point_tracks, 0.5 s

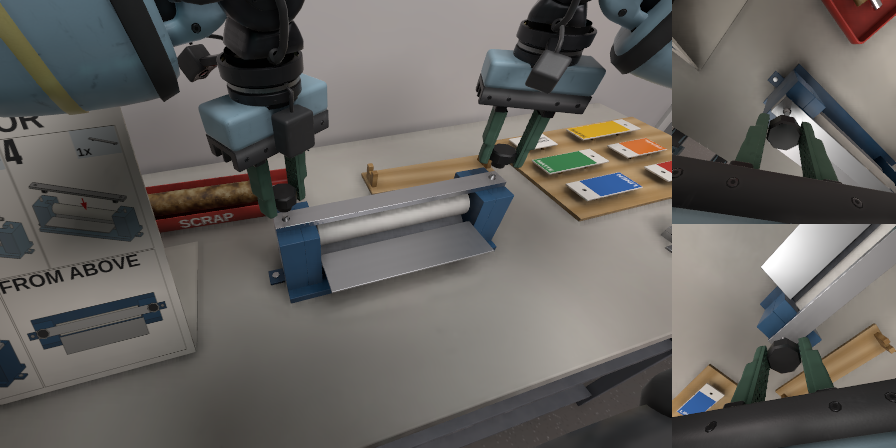R 225 -94 428, 0 71 71, -97 -16 16, 32. L -62 -31 366, 0 71 70, 69 -51 52, 32. Base. Head -16 45. Camera 390, 0 -71 -70
0: (542.8, 57.8, 0.343)
1: (522.1, 156.0, 0.423)
2: (481.1, 151.0, 0.432)
10: (265.0, 91.7, 0.282)
11: (298.5, 185.7, 0.379)
12: (263.4, 206.9, 0.352)
base: (0.000, 0.000, 0.000)
head: (-0.288, 0.782)

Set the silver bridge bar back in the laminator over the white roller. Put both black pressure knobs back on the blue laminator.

0: (539.8, 57.9, 0.346)
1: (516.0, 154.9, 0.427)
2: (483.1, 151.1, 0.434)
10: (264.3, 91.8, 0.285)
11: (294.3, 186.1, 0.381)
12: (266.6, 203.5, 0.359)
head: (-0.287, 0.780)
